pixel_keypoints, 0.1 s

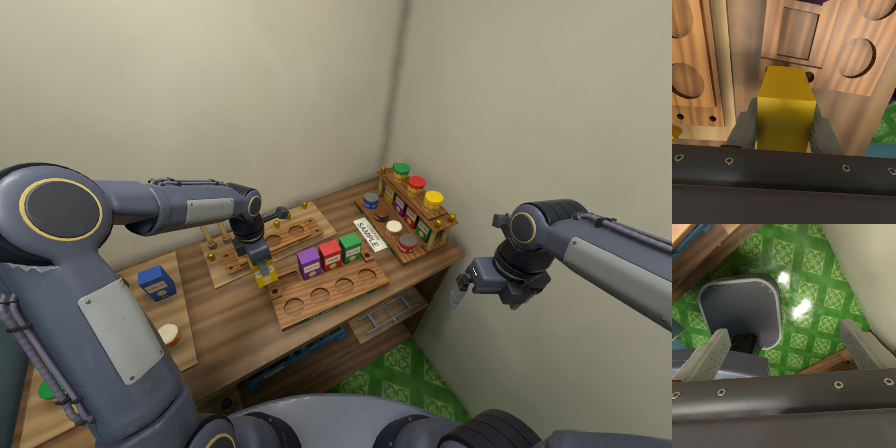R 292 155 533, 0 69 72, 100 1 -1, 110. L -199 107 719, 0 69 72, 50 63 -60, 42. Base. Head 1 46. Camera 726, 0 -69 -73

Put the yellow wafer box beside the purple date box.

R674564500613615500678616500 L435510524446564525439543517 B500500500
